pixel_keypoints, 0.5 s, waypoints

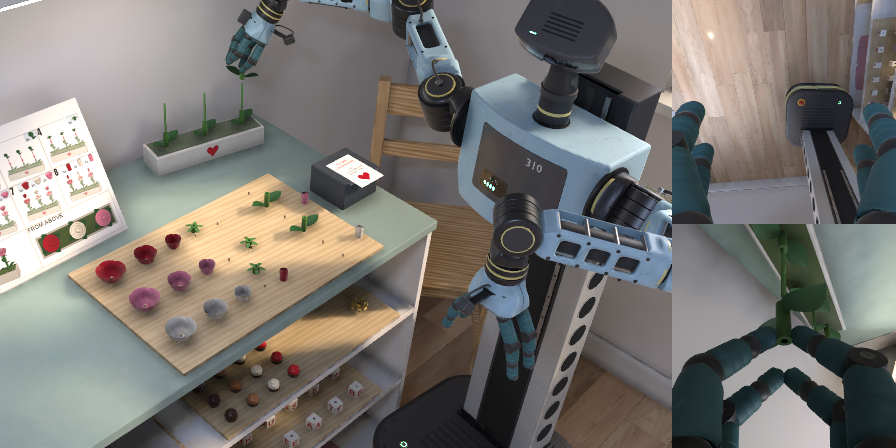R -237 -388 2103, -56 71 43, 17 60 -78, 8, tips 19 -12 131, 19 12 131, -19 7 130, -19 -7 130. L 229 175 1328, -8 79 61, -64 -50 58, 112, tips 19 66 131, 19 -66 131, -19 -66 131, -19 66 131. Base. Camera 2012, 8 -79 -61

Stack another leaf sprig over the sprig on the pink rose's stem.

R427206504400262503400267506t500503499i500495498m500498499r500502499 L665582500618635500683710500 B500500500
